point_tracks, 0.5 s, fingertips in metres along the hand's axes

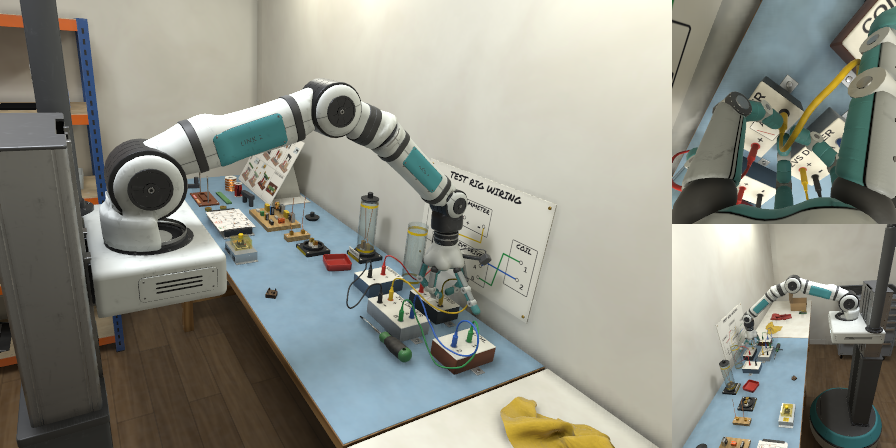R 274 184 1212, 1 94 34, -98 8 -20, 15, tips 0 -16 132, 111 -36 131, 9 12 133, -9 13 133, -113 -36 129. Base. Camera 665, 7 -93 -36
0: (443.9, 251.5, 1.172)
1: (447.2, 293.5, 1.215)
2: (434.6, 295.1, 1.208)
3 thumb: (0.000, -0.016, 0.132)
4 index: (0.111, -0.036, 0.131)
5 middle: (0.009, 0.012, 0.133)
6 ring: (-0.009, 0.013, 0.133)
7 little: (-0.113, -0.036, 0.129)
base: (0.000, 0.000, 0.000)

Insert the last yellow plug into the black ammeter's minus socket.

0: (443.9, 251.4, 1.171)
1: (444.5, 293.8, 1.214)
2: (437.3, 294.7, 1.210)
3 thumb: (0.000, -0.009, 0.132)
4 index: (0.113, -0.037, 0.129)
5 middle: (0.003, 0.004, 0.133)
6 ring: (-0.005, 0.008, 0.132)
7 little: (-0.113, -0.037, 0.129)
